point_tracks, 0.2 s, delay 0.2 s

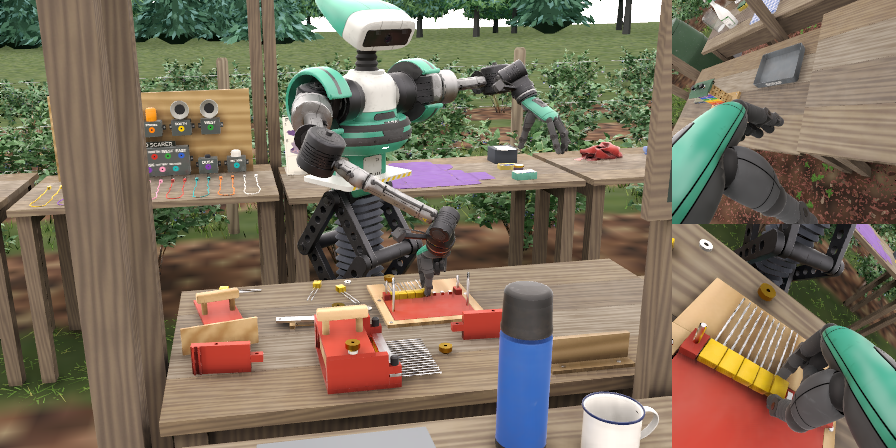R 220 157 1721, 2 96 29, -10 -29 95, 9, tips 15 30 124, 15 63 125, 6 45 63, -10 43 56, -22 42 51. L 560 -210 1933, 3 96 28, -71 -18 69, 96, tips 15 12 123, 21 -106 124, 4 -106 125, -13 -107 122, -28 -104 102. Base. Camera 1505, -3 -96 -28
0: (425.9, 240.5, 1.686)
1: (426.4, 289.4, 1.707)
2: (423.8, 284.9, 1.735)
3: (0.015, 0.030, 0.124)
4: (0.015, 0.063, 0.125)
5: (0.006, 0.045, 0.063)
6: (-0.010, 0.043, 0.056)
7: (-0.022, 0.042, 0.051)
10: (541.5, 102.2, 1.900)
11: (520.3, 144.1, 1.973)
12: (558.6, 148.6, 1.893)
13: (0.015, 0.012, 0.123)
14: (0.021, -0.106, 0.124)
15: (0.004, -0.106, 0.125)
16: (-0.013, -0.107, 0.122)
17: (-0.028, -0.104, 0.102)
base: (0.000, 0.000, 0.000)

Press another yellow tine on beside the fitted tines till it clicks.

0: (425.7, 245.6, 1.690)
1: (425.7, 293.5, 1.716)
2: (423.9, 290.4, 1.735)
3: (0.016, 0.041, 0.121)
4: (0.017, 0.053, 0.122)
10: (541.6, 102.3, 1.900)
11: (520.4, 144.1, 1.973)
12: (558.6, 148.6, 1.893)
